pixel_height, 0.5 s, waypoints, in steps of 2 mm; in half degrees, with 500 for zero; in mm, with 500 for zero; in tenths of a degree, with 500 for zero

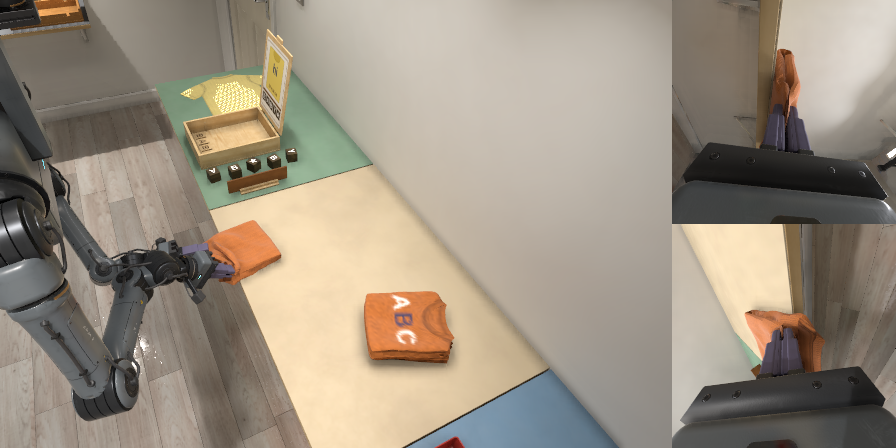R -258 1022 809, 63 62 47, -54 78 -31, 3. L -346 1044 906, 96 -8 28, -7 -100 -5, 8. Base. Camera 1861, 3 71 70, 100 -5 0

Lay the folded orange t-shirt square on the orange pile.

R227270420500500500515 L203249409500500500498 B500500500
